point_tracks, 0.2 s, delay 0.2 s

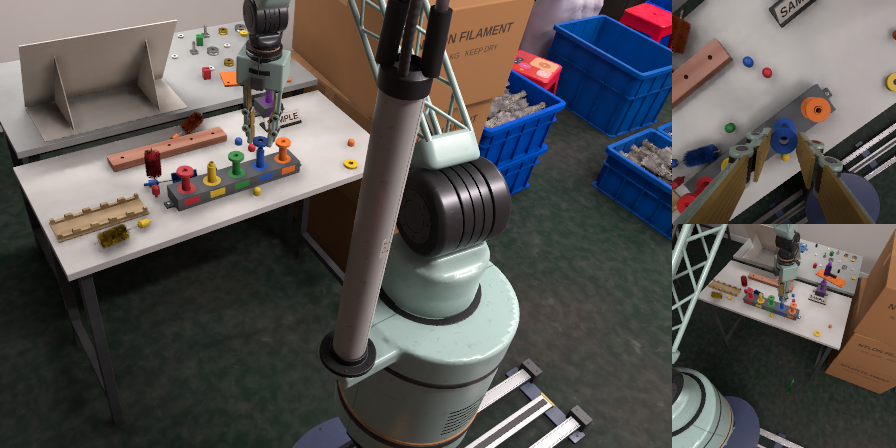R -203 -241 1667, -11 74 66, 98 20 -5, 41. Base. Camera 1858, 11 -74 -67
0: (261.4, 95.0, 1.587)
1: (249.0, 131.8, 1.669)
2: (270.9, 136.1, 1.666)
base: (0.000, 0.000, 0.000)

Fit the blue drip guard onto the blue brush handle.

0: (261.3, 98.6, 1.595)
1: (249.9, 135.2, 1.677)
2: (269.8, 139.1, 1.674)
